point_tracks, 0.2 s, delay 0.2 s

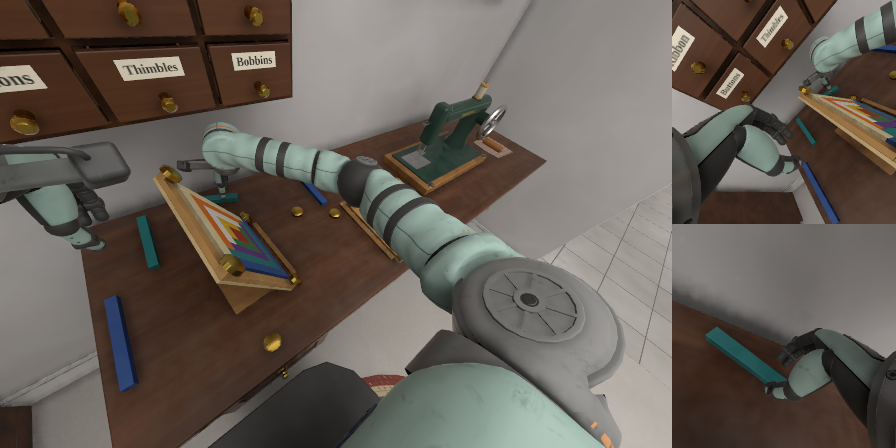R -315 -95 624, -26 73 63, -32 -69 66, 32, tips 12 17 105, 20 62 105, 5 61 105. L -247 4 227, -14 61 78, 59 69 -43, 26, tips 12 -20 104, 20 -58 105, 5 -59 106. Base. Head -37 41. Camera 517, 14 -60 -78
0: (219.0, 148.4, 0.548)
1: (221.7, 194.5, 0.607)
2: (222.0, 183.5, 0.641)
3: (0.012, 0.017, 0.105)
4: (0.020, 0.062, 0.105)
5: (0.005, 0.061, 0.105)
10: (-53.3, 106.3, 0.133)
11: (93.8, 242.9, 0.217)
12: (88.2, 211.5, 0.236)
13: (0.012, -0.020, 0.104)
14: (0.020, -0.058, 0.105)
15: (0.005, -0.059, 0.106)
base: (0.000, 0.000, 0.000)
head: (-0.651, 0.722)

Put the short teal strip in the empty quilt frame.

0: (219.5, 151.0, 0.553)
1: (222.2, 196.5, 0.612)
2: (222.3, 185.5, 0.646)
10: (-53.6, 106.7, 0.133)
11: (93.4, 242.9, 0.217)
12: (87.9, 211.8, 0.236)
13: (0.012, -0.021, 0.104)
head: (-0.649, 0.722)
